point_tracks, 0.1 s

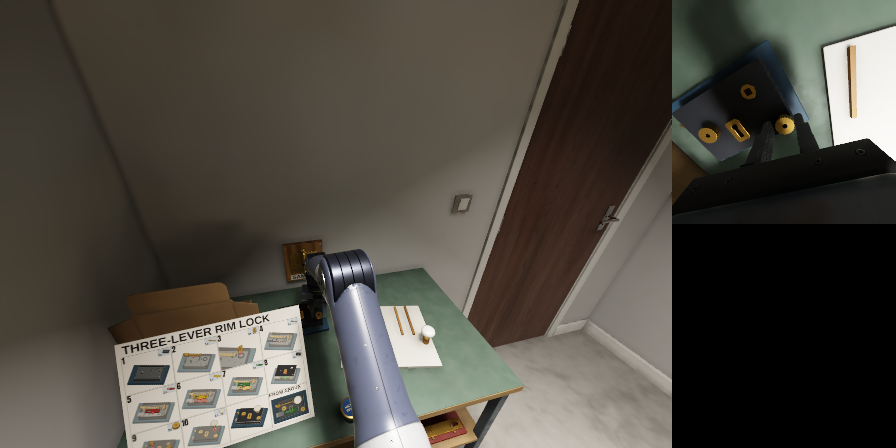R -63 324 906, -1 88 47, 100 -2 5, 31. Base. Camera 776, 0 -88 -47
0: (316.7, 287.1, 0.850)
1: (310.4, 312.7, 0.905)
2: (324.5, 312.2, 0.908)
base: (0.000, 0.000, 0.000)

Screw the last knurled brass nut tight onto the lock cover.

0: (316.7, 287.4, 0.850)
1: (312.9, 312.9, 0.905)
2: (322.2, 312.6, 0.907)
